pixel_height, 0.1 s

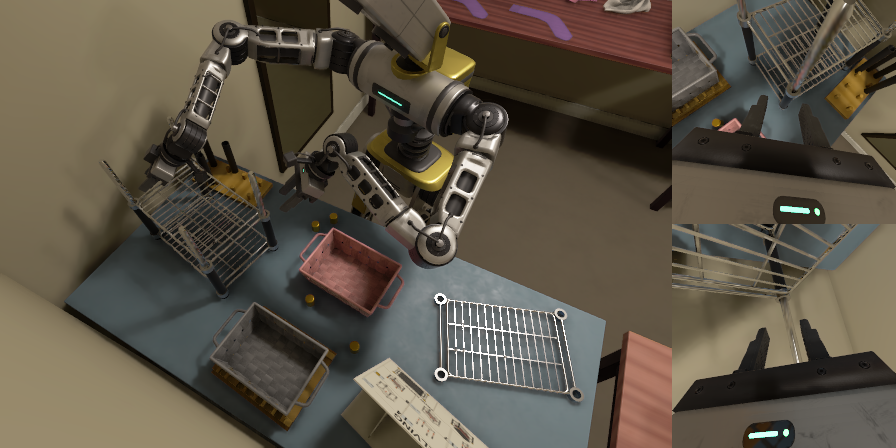R -508 727 648, -75 66 -4, 2 -4 -100, 44. L -143 730 580, -67 73 -9, -12 1 99, 44. Base. Camera 986, -2 82 57, 100 2 0

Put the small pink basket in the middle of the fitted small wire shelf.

R161171285496510495500 L299203276502496494500 B500500500
